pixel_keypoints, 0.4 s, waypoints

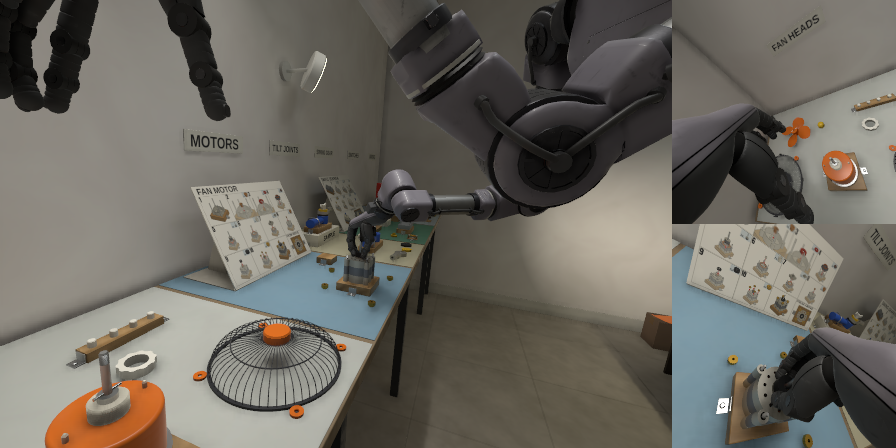R 65 82 901, -7 98 20, -62 -20 76, 19, tips 14 30 124, 22 61 125, 5 67 124, -12 43 56, -28 40 51. L -144 -88 224, -5 98 20, 100 4 5, 96, tips 15 12 123, 26 -105 124, 5 -106 125, -16 -106 122, -40 -102 103. Base. Camera 360, 5 -98 -20

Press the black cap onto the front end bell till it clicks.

R526477503526542508519538496t507543477i498477490m500477490r500500500l500500500 L281085497380318497209303497 B500500500
